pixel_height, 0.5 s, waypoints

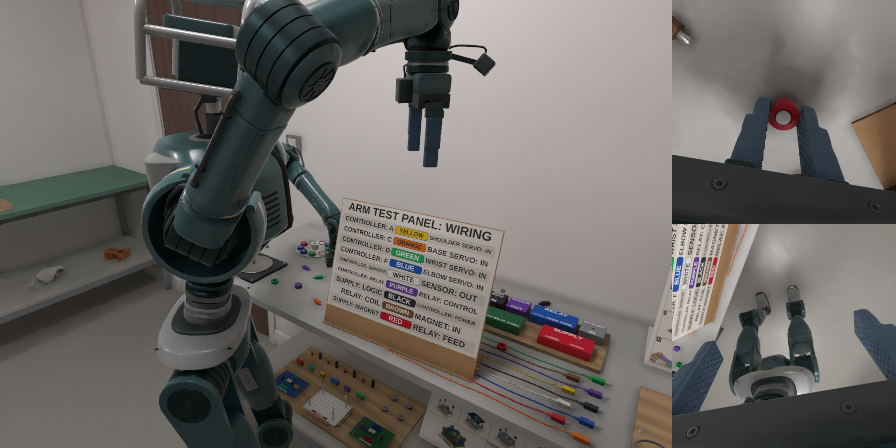R 140 145 683, 0 100 0, 4 0 -100, 110. L 12 674 1156, 1 100 0, 21 0 -98, 24. Base. Camera 701, 0 37 93, 100 0 0

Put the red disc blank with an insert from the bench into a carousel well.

R420150556 L332256081500500500476 B500500500
